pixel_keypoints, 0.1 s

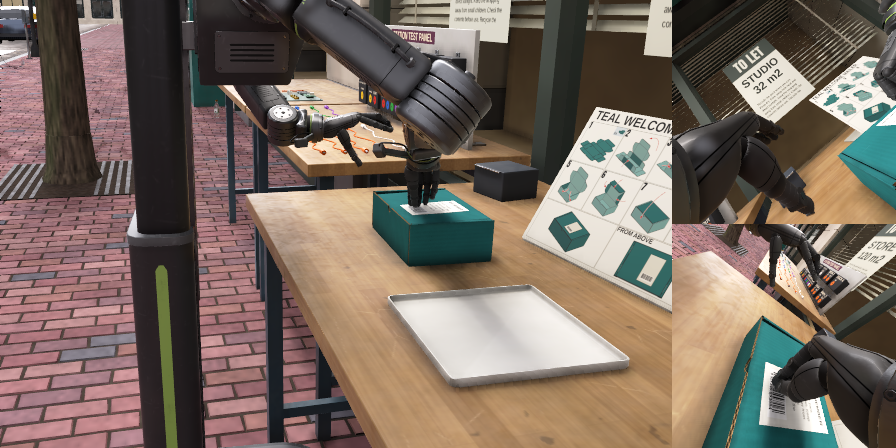R 149 -45 1342, 0 91 42, 11 -42 90, 0, tips 10 37 103, 17 40 105, 3 42 105, -10 43 102, -23 44 92. L 82 -171 1512, 76 62 21, -65 73 20, 81, tips 12 11 103, 18 -88 105, 4 -89 105, -11 -90 102, -23 -86 87. Base. Camera 1236, 1 -96 -29

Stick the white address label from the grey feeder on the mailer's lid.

R581349483578451466579430500t501463502i502536503m499535503r499535503l497534499 L495328500522405499551357500t500500500i500499500m500500500r500500500l500499499 B500500500
